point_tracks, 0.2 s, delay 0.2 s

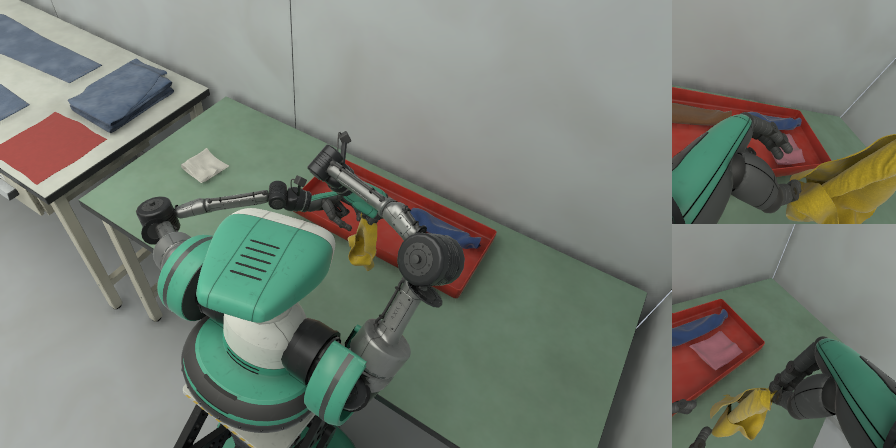R 85 -22 1258, 1 51 86, 97 21 -14, 0, tips 14 40 125, 24 48 125, 6 48 125, -10 43 56, -22 42 51. L 48 -8 1420, 70 71 -2, -61 59 -53, 34, tips 15 -23 124, 24 -71 125, 6 -72 125, -10 -40 66, -21 -39 60. Base. Camera 1274, 3 -65 -76
0: (371.6, 186.0, 1.155)
1: (365.3, 213.1, 1.259)
2: (373.2, 214.7, 1.256)
3: (0.014, 0.040, 0.125)
4: (0.024, 0.048, 0.125)
5: (0.006, 0.048, 0.125)
6: (-0.010, 0.043, 0.056)
7: (-0.022, 0.042, 0.051)
10: (322.0, 189.8, 1.423)
11: (346.5, 225.9, 1.406)
12: (357.9, 214.7, 1.434)
13: (0.015, -0.023, 0.124)
14: (0.024, -0.071, 0.125)
15: (0.006, -0.072, 0.125)
16: (-0.010, -0.040, 0.066)
17: (-0.021, -0.039, 0.060)
base: (0.000, 0.000, 0.000)

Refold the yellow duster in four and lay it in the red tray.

0: (371.6, 185.9, 1.155)
1: (365.4, 213.1, 1.259)
2: (373.3, 214.7, 1.256)
3: (0.020, 0.079, 0.102)
4: (0.018, 0.030, 0.116)
5: (0.004, 0.029, 0.113)
6: (-0.010, 0.044, 0.056)
7: (-0.021, 0.042, 0.051)
10: (328.4, 196.9, 1.421)
11: (353.3, 233.0, 1.404)
12: (364.5, 221.4, 1.433)
15: (0.006, -0.071, 0.125)
17: (-0.022, -0.039, 0.060)
